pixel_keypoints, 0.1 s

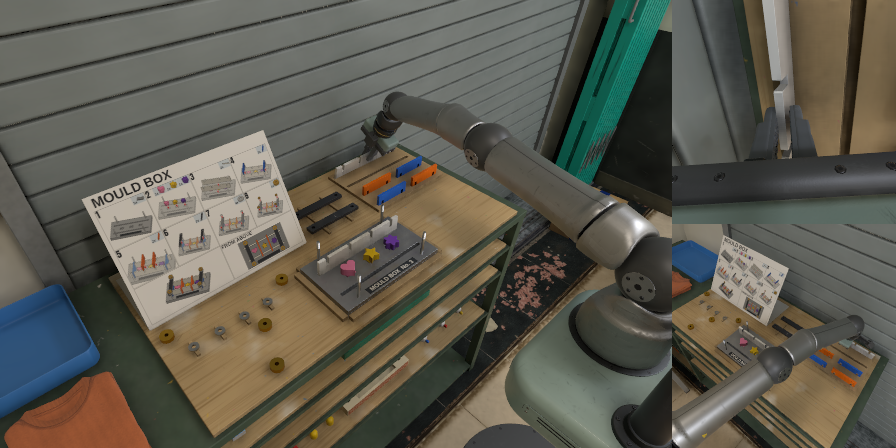R 100 -217 1423, -29 46 84, 58 78 -22, 11. Camera 807, 0 -77 -64

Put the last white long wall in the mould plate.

R545351491528384491532391493
